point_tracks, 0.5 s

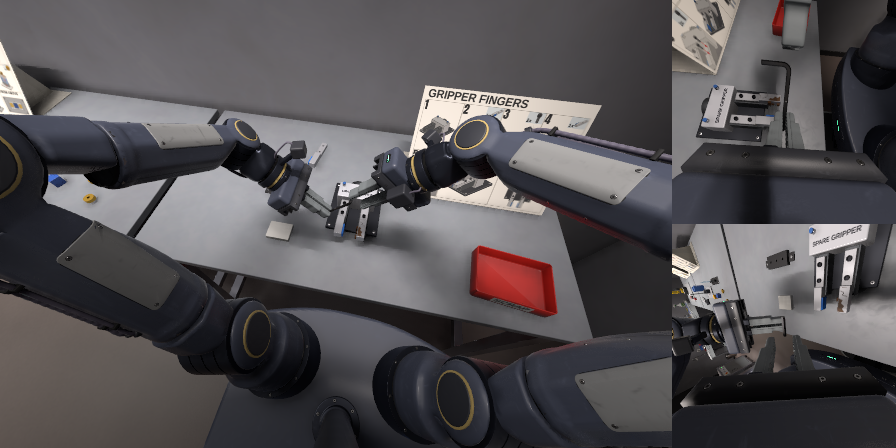R 49 -51 511, -69 24 68, 69 50 52, 25. L -26 -31 575, 69 49 53, -20 84 -51, 4. Base. Head 13 58. Camera 644, 0 -52 -85
0: (414.0, 175.0, 0.429)
1: (352.4, 191.1, 0.499)
2: (366.8, 203.3, 0.522)
10: (280.3, 177.8, 0.511)
11: (322.2, 213.6, 0.568)
12: (324.6, 204.8, 0.581)
base: (0.000, 0.000, 0.000)
head: (0.229, 1.019)

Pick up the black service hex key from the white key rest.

0: (406.3, 178.2, 0.439)
1: (348.2, 194.5, 0.511)
2: (360.3, 204.5, 0.531)
10: (280.3, 177.5, 0.511)
11: (322.4, 212.5, 0.569)
12: (324.4, 205.3, 0.579)
